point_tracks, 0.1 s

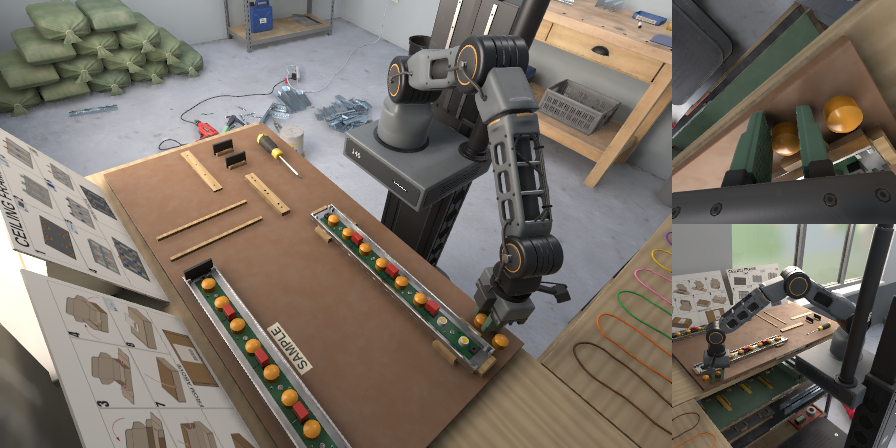R 299 184 767, -8 71 70, 17 71 -69, 24. Base. Camera 680, 9 -70 -71
0: (512.4, 279.9, 0.683)
1: (483.0, 307.3, 0.783)
2: (492.8, 327.0, 0.752)
base: (0.000, 0.000, 0.000)

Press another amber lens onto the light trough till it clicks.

0: (513.8, 275.8, 0.674)
1: (486.7, 309.4, 0.765)
2: (490.8, 318.3, 0.751)
